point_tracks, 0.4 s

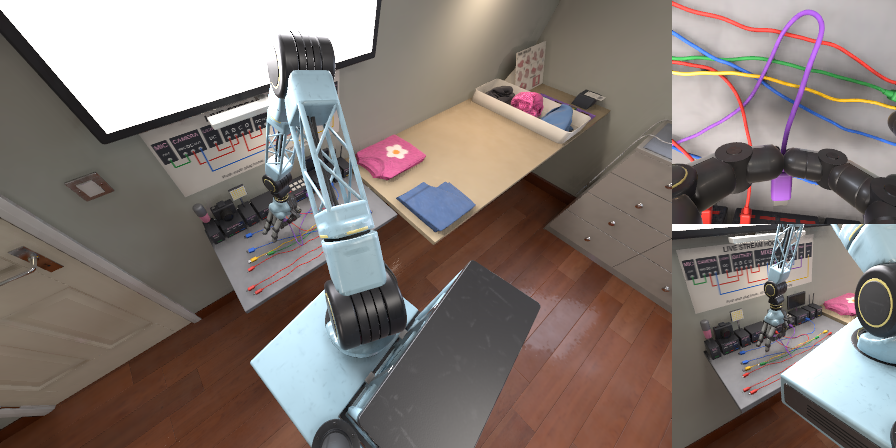R -223 -2 1131, -2 59 81, -74 54 -41, 0, tips 0 -12 157, 30 94 176, 0 9 159, -30 103 173. Base. Camera 994, 0 -59 -81
0: (282.8, 205.6, 1.034)
1: (288.5, 221.4, 1.135)
2: (284.9, 223.7, 1.126)
3: (0.000, -0.012, 0.157)
4: (0.030, 0.094, 0.176)
5: (0.000, 0.009, 0.159)
6: (-0.030, 0.103, 0.173)
base: (0.000, 0.000, 0.000)

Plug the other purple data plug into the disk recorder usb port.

0: (306.0, 196.3, 1.069)
1: (309.3, 212.2, 1.170)
2: (306.0, 214.3, 1.162)
3: (0.000, -0.003, 0.151)
5: (0.000, -0.006, 0.150)
6: (-0.030, 0.108, 0.170)
